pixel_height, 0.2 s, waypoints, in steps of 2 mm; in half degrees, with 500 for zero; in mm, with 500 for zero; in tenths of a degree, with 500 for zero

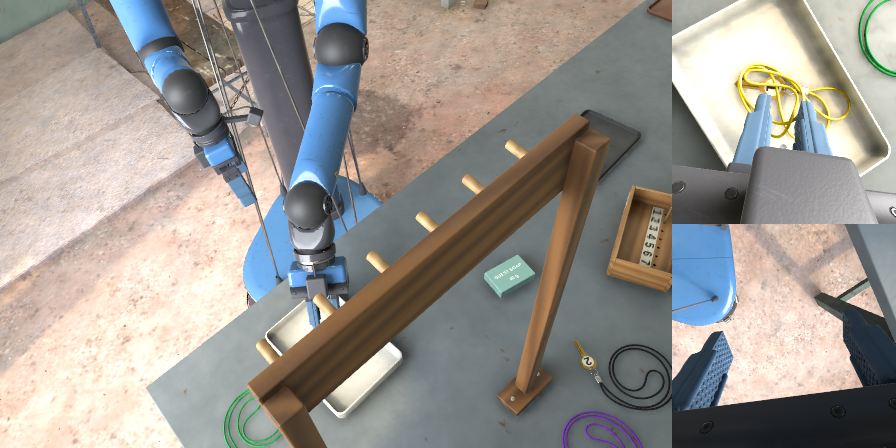R -305 811 749, 19 98 -9, 31 -15 -94, 94. L -149 885 459, 1 82 -57, -100 0 -3, 23. Base. Camera 1792, -12 79 61, 99 15 0

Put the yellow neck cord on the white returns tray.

R243182491 L319301485499500499522 B499500500
